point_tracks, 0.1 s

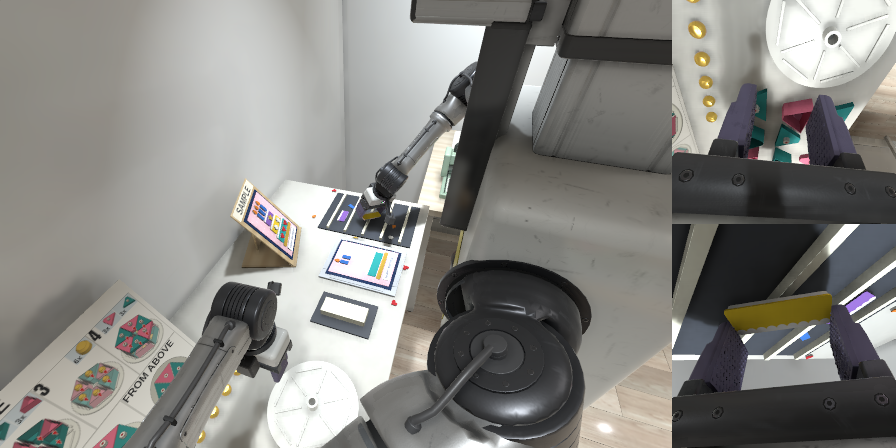R 116 -50 1131, -31 51 80, -87 19 -46, 71. L -126 254 592, 4 74 67, 94 20 -28, 44. Base. Camera 763, -4 -74 -67
0: (383.6, 187.9, 1.035)
1: (379.3, 206.3, 1.152)
2: (357.6, 210.7, 1.111)
10: (251.8, 328.3, 0.512)
11: (281.5, 369.1, 0.583)
12: (250.1, 357.7, 0.601)
base: (0.000, 0.000, 0.000)

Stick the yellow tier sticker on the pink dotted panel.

0: (383.4, 184.0, 1.015)
1: (377.9, 203.3, 1.130)
2: (358.6, 208.0, 1.091)
